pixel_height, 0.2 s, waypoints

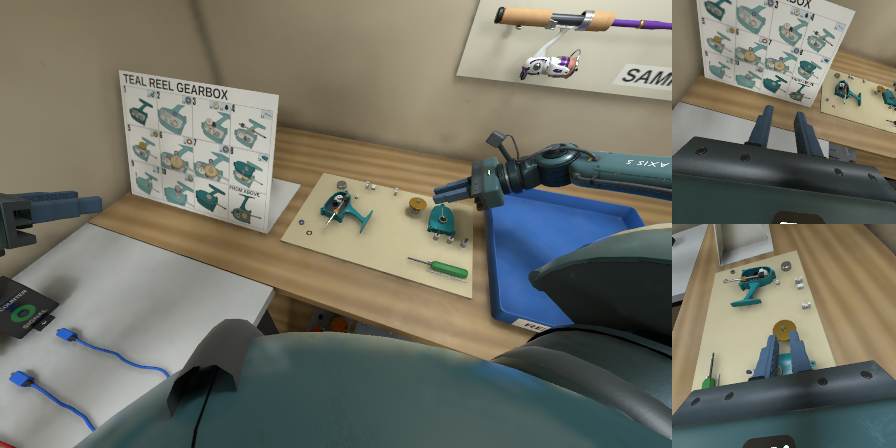R 239 395 437, -75 60 28, 35 0 94, 17. L -340 232 242, 22 57 79, 96 0 -27, 30. Base. Head -20 49. Camera 473, 0 75 66, 100 0 0

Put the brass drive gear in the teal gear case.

R436194076500500500497 B500500500
